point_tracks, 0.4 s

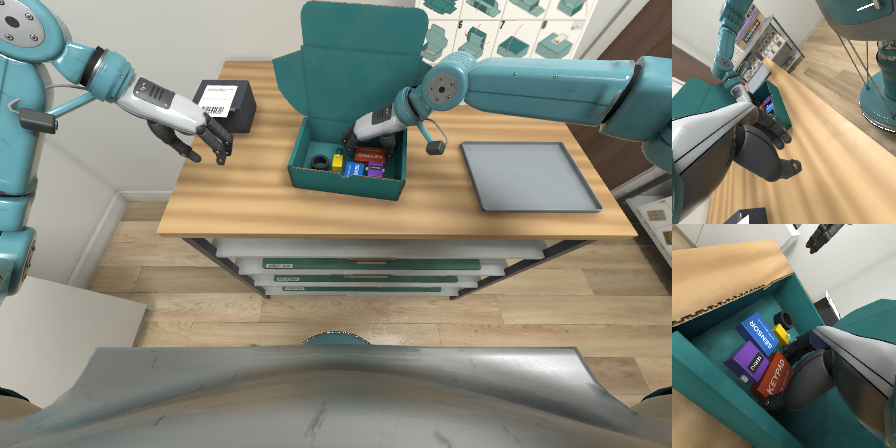R 76 -164 554, 3 28 96, -99 -14 7, 64, tips 15 3 125, 21 82 125, 5 83 125. L -233 -122 427, 0 39 92, -100 -1 0, 29, tips 15 -25 125, 21 -69 125, 4 -69 125. Base. Head 0 62. Camera 433, 0 -47 -88
0: (373.6, 116.5, 0.439)
1: (385.4, 154.8, 0.551)
2: (349.5, 150.7, 0.557)
3: (0.015, 0.003, 0.125)
4: (0.021, 0.082, 0.125)
5: (0.005, 0.083, 0.125)
10: (161.7, 97.0, 0.317)
11: (192.7, 155.3, 0.428)
12: (220.0, 155.6, 0.427)
13: (0.015, -0.025, 0.125)
14: (0.021, -0.069, 0.125)
15: (0.004, -0.069, 0.125)
base: (0.000, 0.000, 0.000)
head: (-0.001, 1.082)

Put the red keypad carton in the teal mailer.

0: (373.6, 116.7, 0.439)
1: (387.2, 155.2, 0.551)
2: (348.0, 150.8, 0.558)
3: (0.015, -0.001, 0.126)
4: (0.021, 0.087, 0.125)
5: (0.004, 0.088, 0.125)
10: (161.8, 97.0, 0.317)
11: (192.8, 155.3, 0.427)
12: (220.0, 155.6, 0.427)
13: (0.016, -0.025, 0.125)
14: (0.021, -0.069, 0.126)
15: (0.004, -0.069, 0.126)
